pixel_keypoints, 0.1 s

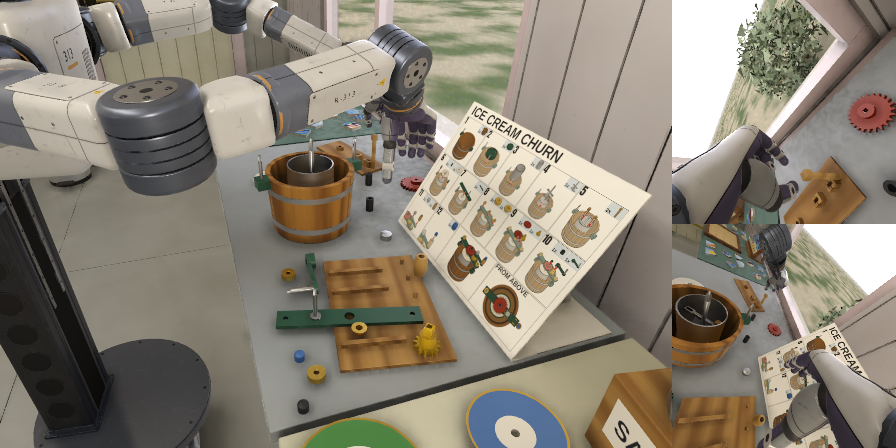R 107 -107 787, 0 85 53, 38 -49 78, 96, tips 15 -12 123, 21 106 124, 4 106 125, -13 107 122, -28 104 102. L 110 -280 1235, -12 58 81, -90 29 -34, 13, tips 15 -27 124, 15 -66 126, 7 -44 74, -10 -40 66, -21 -39 59. Base. Camera 1341, 0 -85 -53

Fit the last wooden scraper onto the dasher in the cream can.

R565305500t500500500i500500500r500500500 L548297504535352505542349503t500500500i500500500m500500499r500501500l500500500 B500500500
